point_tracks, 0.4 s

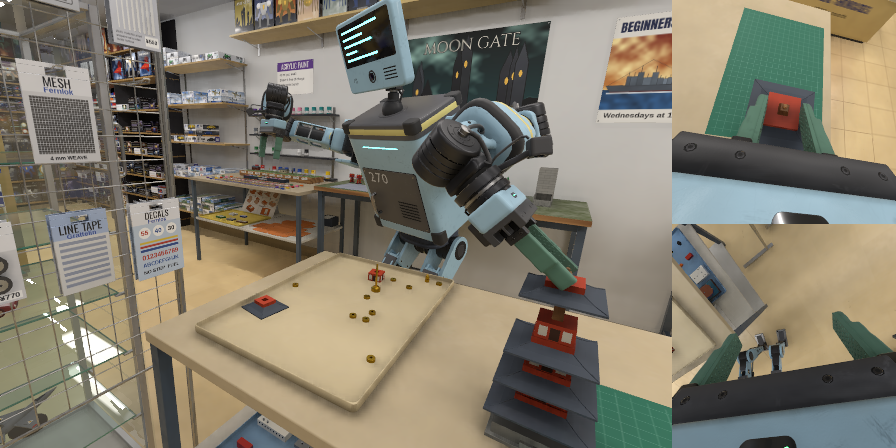R -239 -247 1218, -17 98 14, -58 -21 78, 110. L 278 58 419, 61 75 -27, -58 19 -79, 39. Base. Camera 386, 3 -97 -25
0: (272.6, 119.4, 1.201)
1: (276.1, 154.7, 1.167)
2: (260.4, 152.7, 1.269)
10: (490.3, 199.1, 0.451)
11: (560.2, 278.0, 0.396)
12: (562.9, 263.7, 0.442)
base: (0.000, 0.000, 0.000)

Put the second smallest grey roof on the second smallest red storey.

10: (486.2, 224.4, 0.458)
11: (553.9, 304.1, 0.408)
12: (556.6, 290.0, 0.446)
